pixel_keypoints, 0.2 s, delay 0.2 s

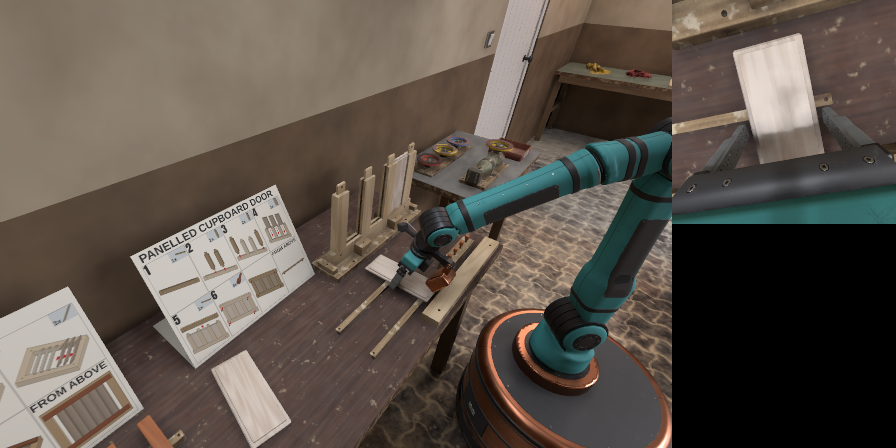R 203 153 1084, -27 65 71, 63 -44 64, 102. Base. Camera 774, 3 -82 -58

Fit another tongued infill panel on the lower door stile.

R583538498557585506573560491
